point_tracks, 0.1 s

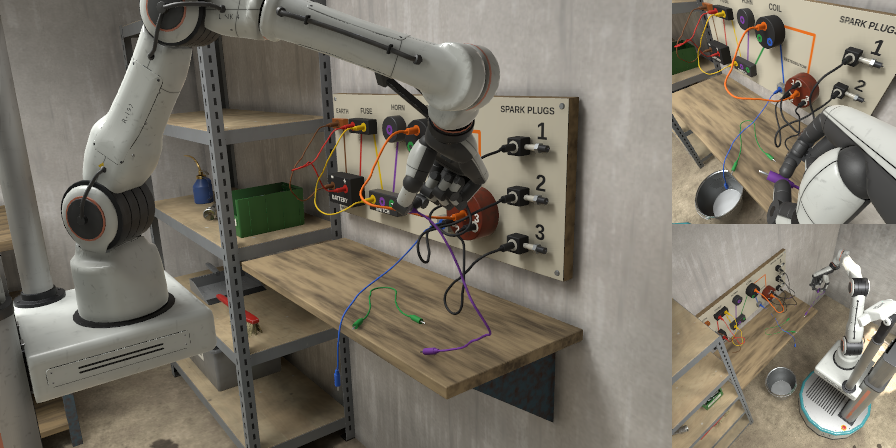R 123 -18 1028, -39 81 43, 57 -16 81, 0, tips 25 52 154, 26 77 156, 9 64 88, -14 61 79, -31 60 71. Base. Camera 1315, -7 -96 -26
0: (440.6, 151.4, 0.976)
1: (404.9, 213.5, 1.019)
2: (410.4, 211.8, 1.036)
3: (0.025, 0.052, 0.154)
4: (0.026, 0.077, 0.156)
5: (0.009, 0.064, 0.088)
6: (-0.014, 0.061, 0.079)
7: (-0.031, 0.060, 0.071)
base: (0.000, 0.000, 0.000)

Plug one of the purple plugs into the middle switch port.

0: (425.6, 122.9, 0.975)
1: (389.3, 184.4, 1.024)
2: (396.2, 183.6, 1.039)
3: (0.029, 0.076, 0.140)
4: (0.031, 0.054, 0.141)
6: (-0.014, 0.062, 0.078)
